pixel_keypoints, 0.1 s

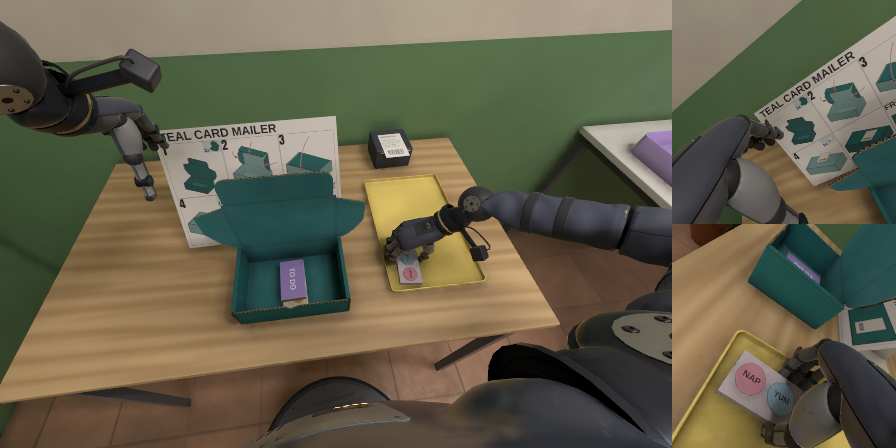R 184 89 697, 0 60 80, -100 2 -1, 51, tips 16 14 124, 21 79 125, 4 80 125, -13 79 122, -28 77 109. L -284 -91 424, 0 59 80, 25 78 -57, 96, tips 15 12 123, 21 -106 124, 4 -106 125, -13 -107 122, -28 -104 102. Base. Head -15 54. Camera 1413, 0 -59 -81

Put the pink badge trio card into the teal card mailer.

R581510497580550497559550497t500515498i499491499m500496499r500497500l500499500 L266298500 B500500500
